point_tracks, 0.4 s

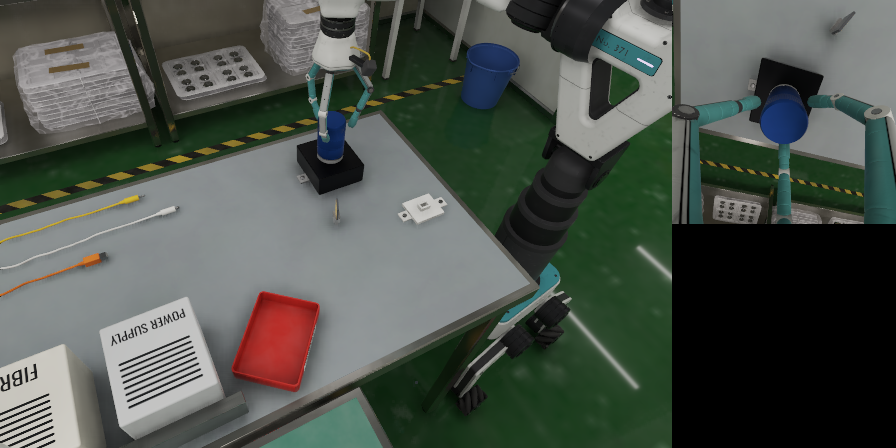R -7 -205 928, -5 63 78, -97 14 -18, 66, tips 0 -40 200, 35 20 199, -34 20 199. Base. Camera 729, 5 -63 -78
0: (334.2, 72.0, 0.835)
1: (351.7, 121.4, 0.936)
2: (310.8, 125.9, 0.921)
3: (0.000, -0.040, 0.200)
4: (0.035, 0.020, 0.199)
5: (-0.034, 0.020, 0.199)
base: (0.000, 0.000, 0.000)

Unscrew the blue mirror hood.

0: (334.0, 71.9, 0.835)
1: (349.4, 121.6, 0.936)
2: (312.9, 125.6, 0.922)
3: (0.000, -0.034, 0.200)
4: (0.031, 0.017, 0.199)
5: (-0.030, 0.018, 0.199)
